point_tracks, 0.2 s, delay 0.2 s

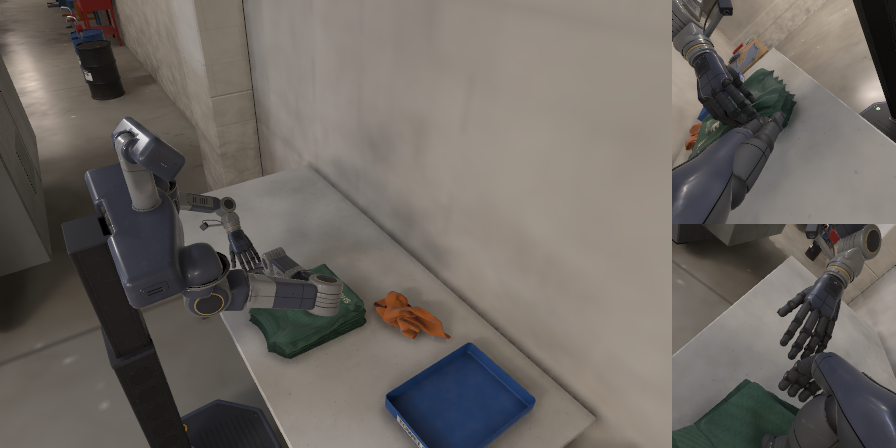R -257 226 1624, 1 81 59, -47 -52 72, 52, tips 15 14 125, 21 80 126, 4 80 125, -13 81 122, -28 82 109. L -369 162 1765, 8 87 48, -51 -38 77, 30, tips 55 -104 74, 27 -144 97, 4 -154 102, -18 -145 97, -40 -123 85. Base. Camera 1231, -1 -81 -59
0: (259.9, 260.5, 1.554)
1: (267.1, 292.1, 1.599)
2: (260.0, 279.8, 1.650)
3: (0.015, 0.014, 0.125)
4: (0.021, 0.080, 0.126)
5: (0.004, 0.080, 0.125)
6: (-0.013, 0.081, 0.122)
7: (-0.028, 0.082, 0.109)
10: (234.6, 238.3, 1.706)
11: (238.1, 261.8, 1.784)
12: (242.5, 267.5, 1.746)
13: (0.055, -0.104, 0.074)
14: (0.027, -0.144, 0.097)
15: (0.004, -0.154, 0.102)
16: (-0.018, -0.145, 0.097)
17: (-0.040, -0.123, 0.085)
base: (0.000, 0.000, 0.000)

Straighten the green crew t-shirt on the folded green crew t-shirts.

0: (259.7, 259.1, 1.549)
1: (267.0, 290.9, 1.594)
2: (259.8, 278.6, 1.646)
3: (0.015, 0.013, 0.125)
10: (234.6, 238.4, 1.707)
11: (238.1, 261.8, 1.784)
12: (242.5, 267.6, 1.746)
13: (0.056, -0.104, 0.074)
16: (-0.017, -0.145, 0.097)
